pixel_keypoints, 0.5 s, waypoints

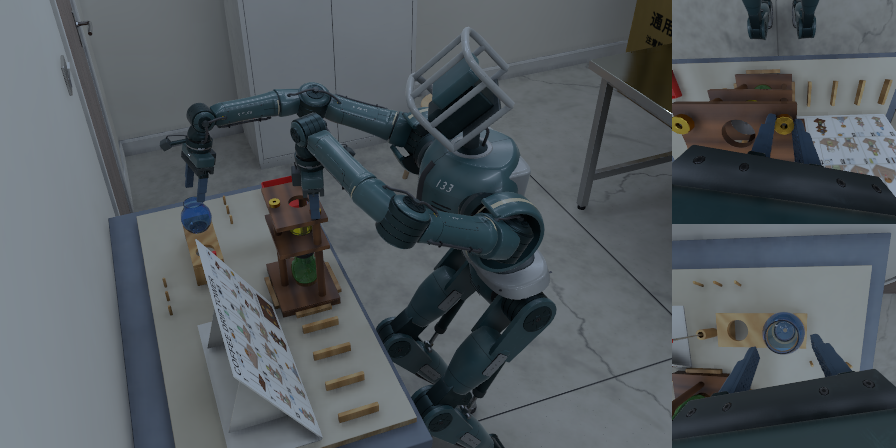R -377 -90 1850, -17 85 49, -52 -50 69, 72. L -48 -34 1587, 5 79 61, 6 61 -79, 24. Base. Camera 1252, -5 -79 -61

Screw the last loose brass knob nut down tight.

R363388500366460500353436500 L475411500478488496479465503 B500500500
